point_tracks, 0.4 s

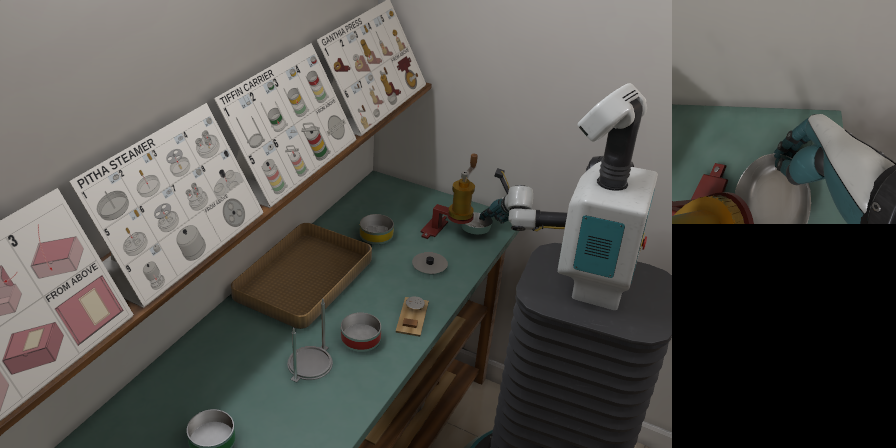R 490 -26 2532, -65 45 61, 58 -22 78, 0, tips 14 40 123, 22 52 125, 5 52 125, -10 41 58, -22 41 53. Base. Camera 1457, 0 -82 -57
0: (511.2, 198.1, 2.459)
1: (481.3, 215.7, 2.525)
2: (483.9, 214.4, 2.540)
3: (0.014, 0.040, 0.123)
4: (0.022, 0.052, 0.125)
5: (0.005, 0.052, 0.125)
6: (-0.010, 0.041, 0.058)
7: (-0.022, 0.041, 0.053)
base: (0.000, 0.000, 0.000)

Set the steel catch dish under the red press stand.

0: (505.4, 198.2, 2.463)
1: (475.8, 219.4, 2.511)
2: (477.1, 217.7, 2.528)
3: (0.019, 0.071, 0.108)
4: (0.019, 0.035, 0.117)
5: (0.005, 0.037, 0.116)
6: (-0.010, 0.042, 0.056)
7: (-0.021, 0.041, 0.052)
